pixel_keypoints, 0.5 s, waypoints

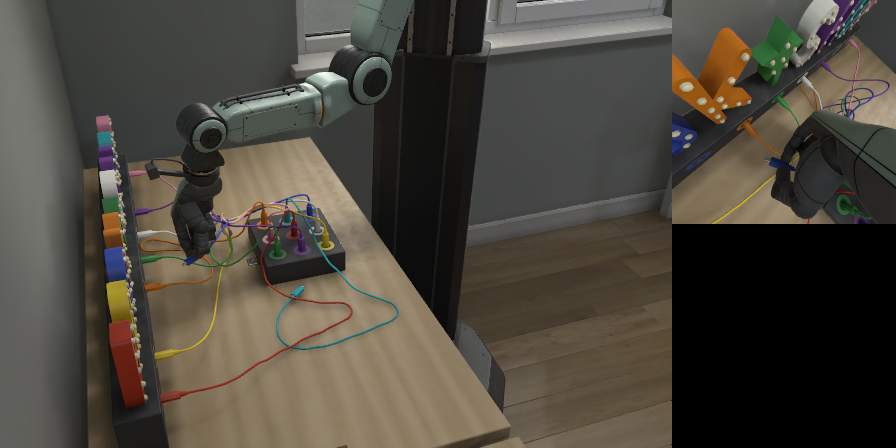R -261 68 1275, 20 98 6, -46 4 88, 0, tips 23 42 129, 25 67 131, 8 54 76, -14 51 67. Base. Camera 840, -1 -85 -53

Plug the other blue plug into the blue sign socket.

R366488477362585462361584468t501512494i502488493m500501499r500501499
